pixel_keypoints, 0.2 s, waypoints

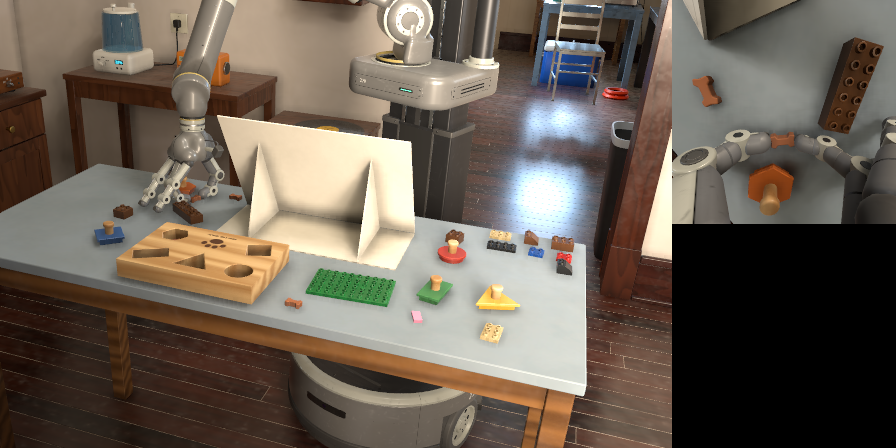R -351 -61 1736, -4 95 32, -68 21 -71, 28, tips 0 -28 157, 30 123 158, 0 23 160, -30 123 158. Camera 677, 5 -91 -41

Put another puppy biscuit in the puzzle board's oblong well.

R357389499365457497351463500t500501500i500494505m500499499r500495504
